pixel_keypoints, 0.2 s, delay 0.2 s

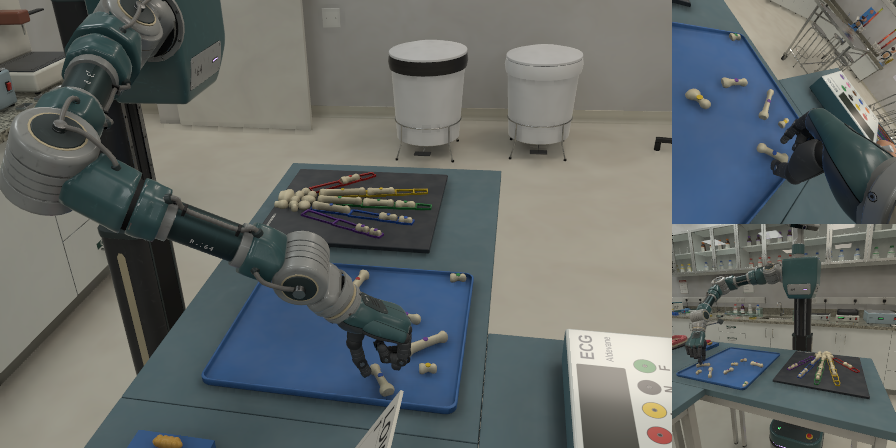R 65 202 996, 5 88 48, 97 -16 19, 17, tips 15 25 125, 15 70 126, 7 43 74, -10 40 66, -21 39 59. Base. Camera 687, -6 -88 -47

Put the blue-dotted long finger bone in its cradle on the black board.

R542622511536725512552720509t500508500i501489500m500500500r500500500l500500499 B500500500
